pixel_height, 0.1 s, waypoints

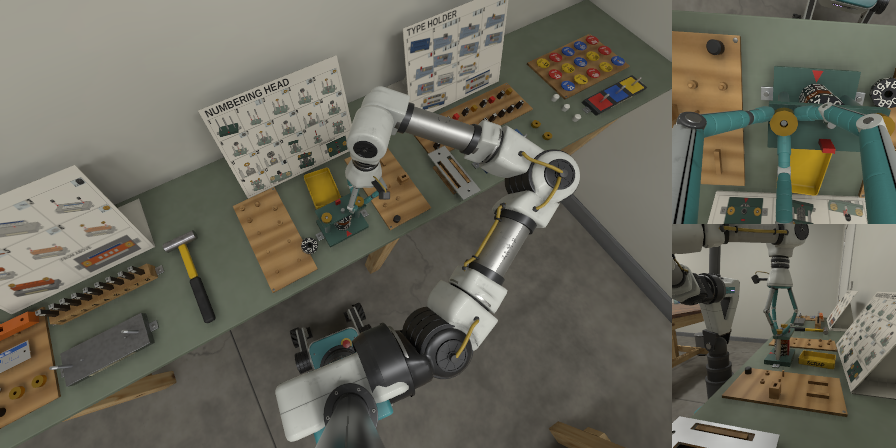R 63 743 354, 0 100 -1, -100 0 -4, 23, tips 0 -18 199, 15 10 199, -16 9 200. Camera 868, 0 93 36, 100 0 0

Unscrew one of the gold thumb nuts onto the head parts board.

R358200125501422500485t500517494i482487493m520488491
